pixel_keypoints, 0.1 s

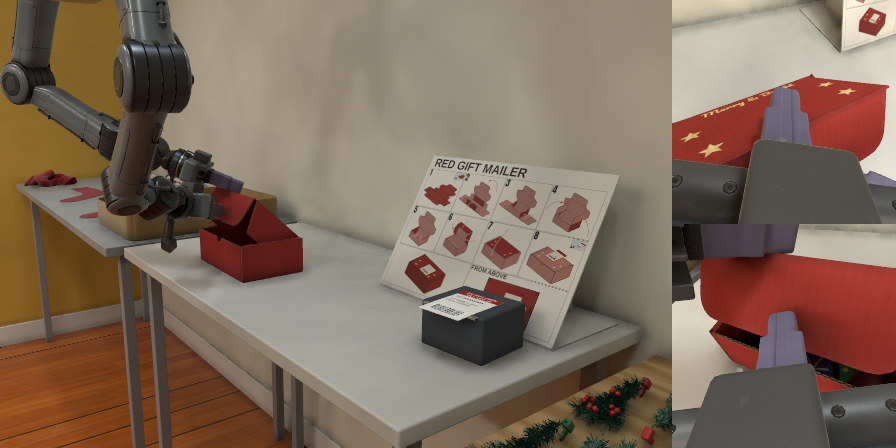R -264 -30 1331, 38 9 92, 92 8 -39, 0. L -228 -86 1383, 93 36 7, -1 21 -98, 0. Base. Camera 392, 0 -98 -21

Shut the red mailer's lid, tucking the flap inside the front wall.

R351480505379485506389486504 L351418499399448499400446499 B500500500
